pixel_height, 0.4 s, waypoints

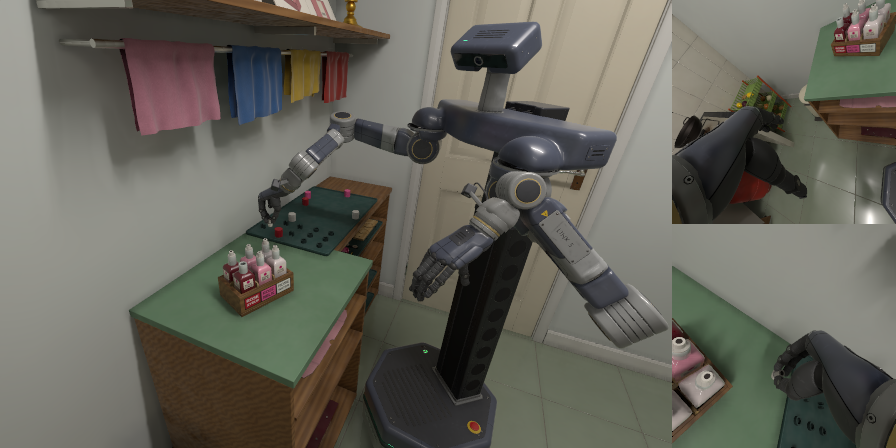R -200 495 1003, -4 100 2, -89 -5 46, 4, tips 14 35 124, 23 54 125, 6 54 124, -10 43 56, -22 42 51. L 232 413 561, 0 100 0, 96 0 27, 96, tips 15 12 123, 21 -106 124, 4 -106 125, -13 -107 122, -28 -104 102. Base. Camera 678, 2 45 89, 100 -4 0

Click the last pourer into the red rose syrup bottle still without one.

R258223211500493500496t500513496i498494498m500493496r500499500l501499500 L440284264 B500500500
